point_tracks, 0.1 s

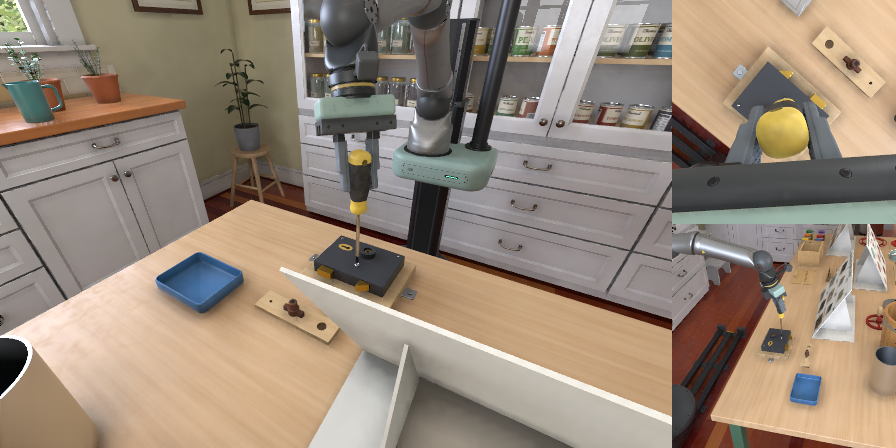R 35 -64 475, 8 97 24, -97 13 -21, 33. Base. Camera 397, -1 -85 -52
0: (352.6, 97.8, 0.446)
1: (374.2, 179.2, 0.481)
2: (341.3, 182.9, 0.470)
base: (0.000, 0.000, 0.000)

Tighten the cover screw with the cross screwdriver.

0: (353.6, 100.0, 0.446)
1: (371.6, 181.6, 0.480)
2: (345.0, 184.5, 0.471)
